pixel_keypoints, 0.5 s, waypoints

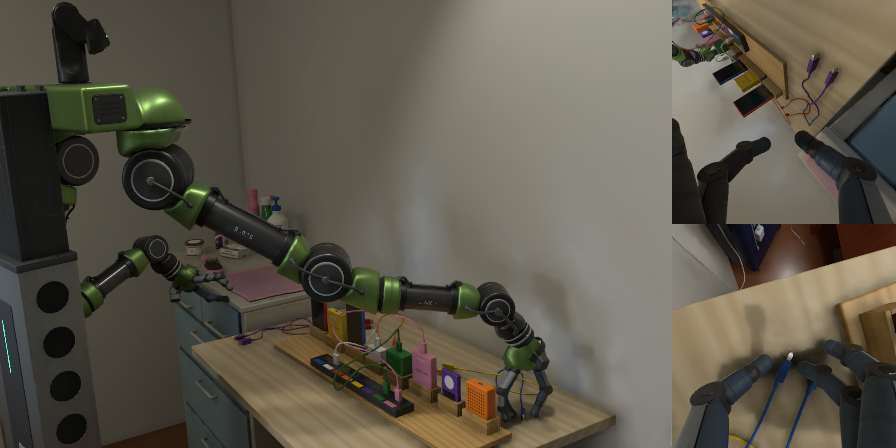R 389 384 1485, 1 100 1, -95 1 -31, 40, tips 0 -22 145, 12 51 146, -12 21 146. L -305 193 1986, 92 38 -3, -22 58 78, 66, tips 0 20 145, 12 -104 128, -12 -21 146. Base. Camera 748, -5 -97 -23

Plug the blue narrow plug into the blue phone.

R685688501700773501671777500t500495501i500500500 L349579500387614498390593502i500500500m500500500 B500500500
